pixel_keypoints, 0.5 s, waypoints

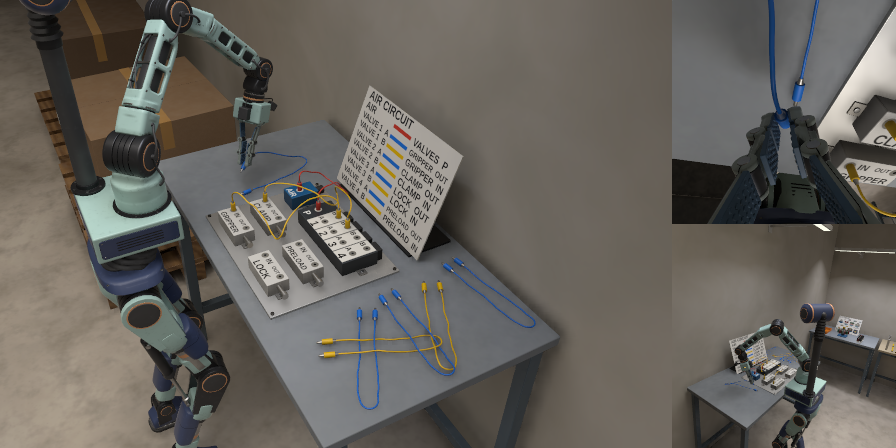R -282 -202 2006, -18 93 33, 89 30 -36, 12. Base. Camera 1161, 1 -79 -61

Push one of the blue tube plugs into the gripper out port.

R407350444407400464414400471 B500500500
